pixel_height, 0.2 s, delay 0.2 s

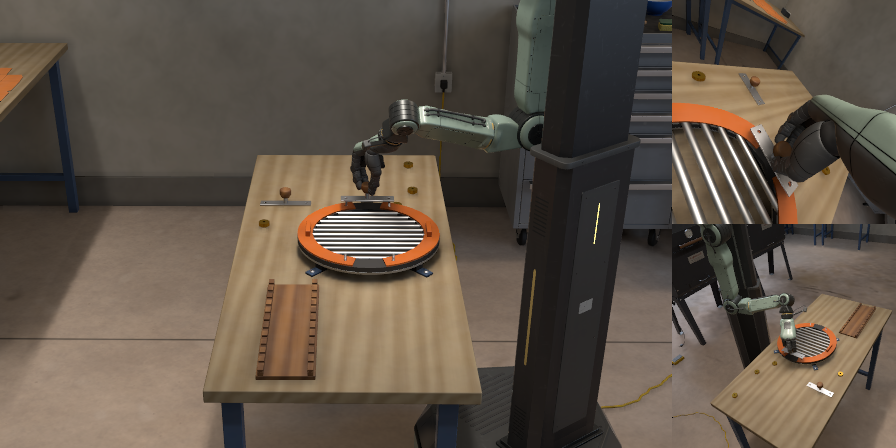R 78 1035 2262, -2 100 2, -49 -3 87, 22, tips 19 34 148, 31 75 150, 8 77 150, -13 51 67. Base. Camera 1140, 0 45 89, 100 0 0

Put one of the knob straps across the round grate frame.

R366191087500500500485t503518495i498489496m500492497r500499500 B500500500
